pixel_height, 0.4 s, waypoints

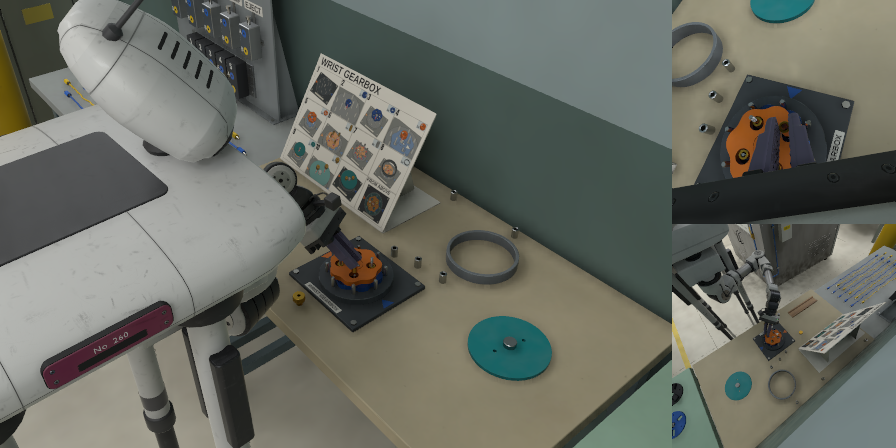R 20 906 1042, 64 72 -26, -37 0 -93, 12. Base. Camera 998, -1 62 79, 100 2 0

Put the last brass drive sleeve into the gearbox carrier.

R352265074500500500488 B500500500
